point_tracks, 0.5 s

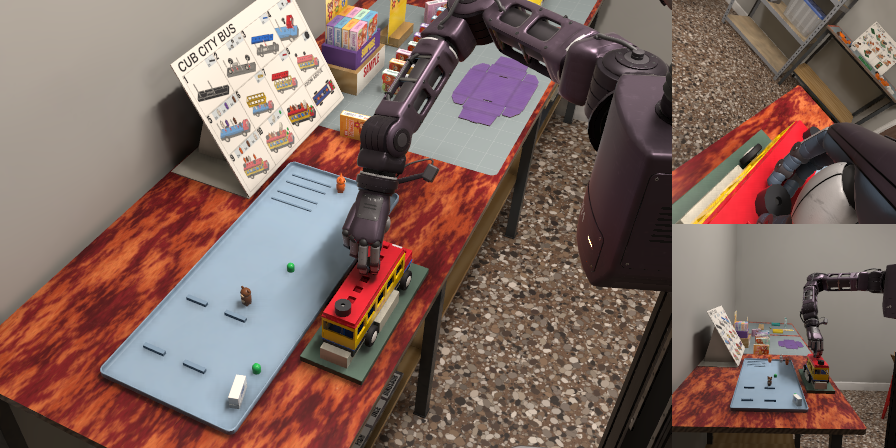R 59 61 1247, 0 75 67, -31 63 -71, 19, tips 13 22 104, 21 54 105, 5 54 105, -8 34 53, -17 33 47. Base. Camera 987, 0 -75 -66
0: (374.4, 203.8, 1.167)
1: (375.1, 252.7, 1.261)
2: (368.3, 269.0, 1.233)
3: (0.013, 0.022, 0.104)
4: (0.021, 0.054, 0.105)
5: (0.005, 0.054, 0.105)
6: (-0.008, 0.034, 0.053)
7: (-0.017, 0.033, 0.047)
base: (0.000, 0.000, 0.000)

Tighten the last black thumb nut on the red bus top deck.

0: (374.8, 204.7, 1.169)
1: (377.2, 258.1, 1.255)
2: (367.2, 265.6, 1.242)
3: (0.014, 0.037, 0.100)
4: (0.019, 0.046, 0.103)
5: (0.004, 0.046, 0.101)
6: (-0.008, 0.034, 0.049)
7: (-0.017, 0.034, 0.044)
